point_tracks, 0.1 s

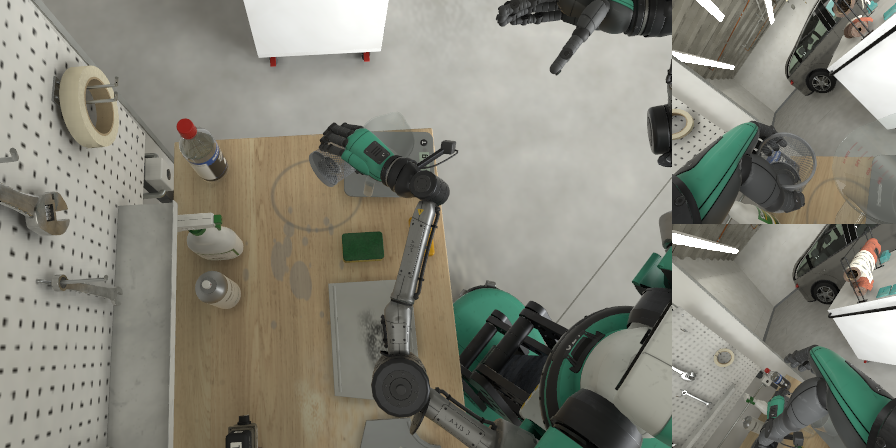R 284 -271 718, -81 58 11, -53 -80 29, 96, tips 15 -12 123, 21 106 124, 4 106 125, -13 107 122, -28 104 102. L 21 -145 993, -45 2 89, 59 75 28, 70, tips 15 -3 125, 21 -87 125, 4 -90 125, -12 -87 122, -27 -88 109. Camera 2047, 0 -24 -97
0: (602.1, -15.0, 0.705)
1: (556.5, 65.1, 0.701)
2: (505.3, 10.2, 0.735)
3: (0.015, -0.012, 0.123)
4: (0.021, 0.106, 0.124)
5: (0.004, 0.106, 0.125)
6: (-0.013, 0.107, 0.122)
7: (-0.028, 0.104, 0.102)
10: (376.7, 141.0, 0.886)
11: (358.3, 168.7, 1.006)
12: (331.9, 133.0, 0.980)
13: (0.015, -0.003, 0.125)
14: (0.021, -0.087, 0.125)
15: (0.004, -0.090, 0.125)
16: (-0.012, -0.087, 0.122)
17: (-0.027, -0.088, 0.109)

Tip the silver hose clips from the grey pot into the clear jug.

0: (601.9, -14.9, 0.705)
1: (556.4, 65.2, 0.702)
2: (505.2, 10.2, 0.735)
10: (380.6, 139.0, 0.889)
11: (357.1, 165.1, 1.005)
12: (335.9, 134.9, 0.983)
13: (0.015, -0.036, 0.122)
14: (0.020, -0.071, 0.125)
15: (0.005, -0.076, 0.124)
16: (-0.012, -0.082, 0.122)
17: (-0.027, -0.087, 0.109)
